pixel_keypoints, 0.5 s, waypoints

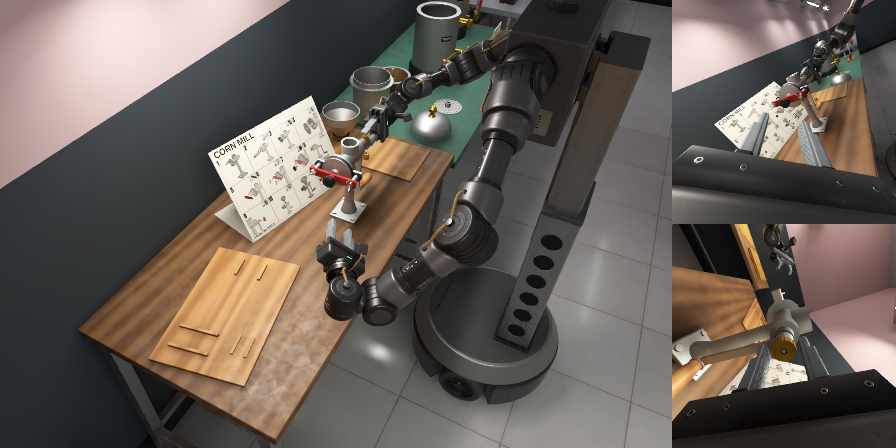R 91 -261 1617, -48 62 -63, -8 -74 -67, 41. L 9 14 1268, -3 -69 72, 73 48 48, 42. Base. Camera 1155, -1 -72 -69

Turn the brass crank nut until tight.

R551339488535380487534354487 L504563500 B500500500
